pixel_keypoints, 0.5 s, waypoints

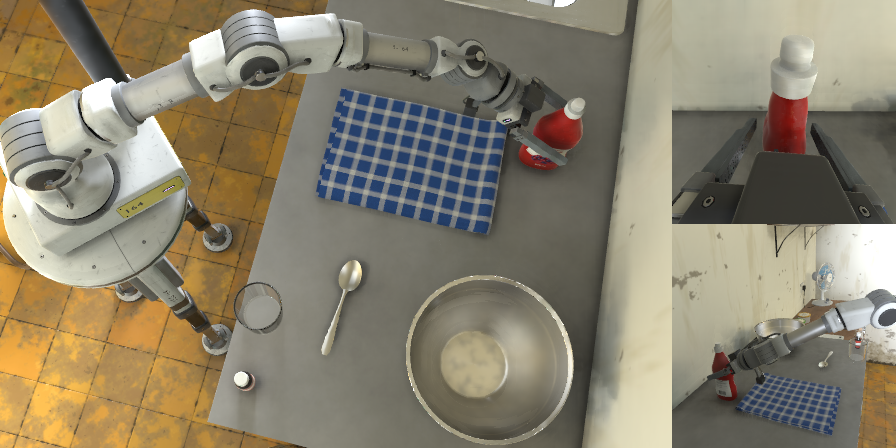R 400 -152 1162, 81 43 39, -34 90 -28, 80. Camera 1174, 0 -30 -96

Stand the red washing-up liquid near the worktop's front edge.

R679315499731347494723388504
